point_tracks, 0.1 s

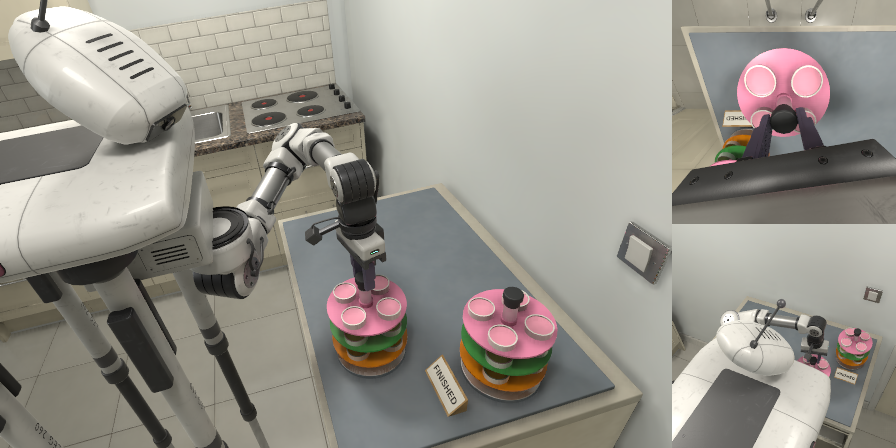R 56 108 830, 12 80 58, -45 -48 76, 34. Base. Camera 808, -11 -81 -58
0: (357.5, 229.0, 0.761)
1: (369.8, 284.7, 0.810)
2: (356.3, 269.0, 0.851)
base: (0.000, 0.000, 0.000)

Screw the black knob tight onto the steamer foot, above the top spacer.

0: (357.6, 230.0, 0.760)
1: (363.1, 285.5, 0.812)
2: (362.4, 270.2, 0.847)
